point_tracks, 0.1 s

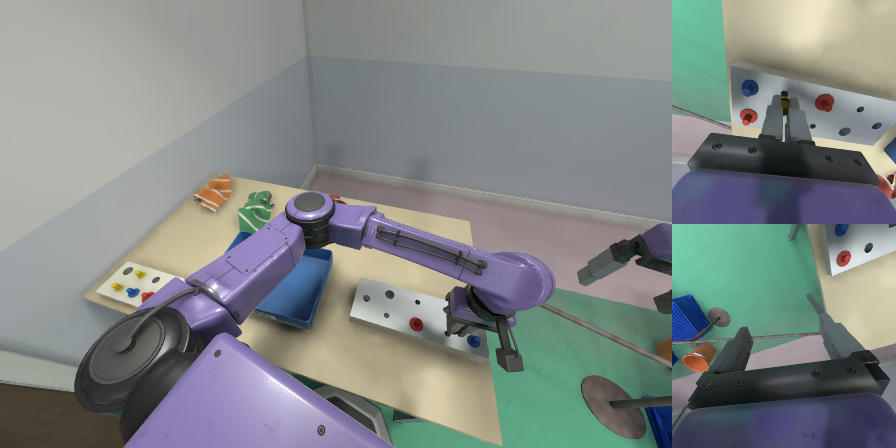R 486 109 376, 0 67 74, -88 -35 31, 94. L 257 220 479, 0 67 74, -96 -20 18, 11. Base. Head 28 48. Camera 1392, 0 -67 -74
0: (714.3, 245.6, 0.287)
1: (670.2, 303.7, 0.358)
2: (582.5, 273.7, 0.394)
10: (483.2, 303.3, 0.390)
11: (447.8, 324.2, 0.481)
12: (463.1, 328.2, 0.476)
base: (0.000, 0.000, 0.000)
head: (0.489, 0.839)

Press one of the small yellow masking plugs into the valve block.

0: (714.4, 245.6, 0.287)
1: (670.2, 303.7, 0.358)
2: (582.5, 273.7, 0.394)
10: (481.6, 304.7, 0.394)
11: (449.4, 325.7, 0.485)
12: (459.4, 328.4, 0.481)
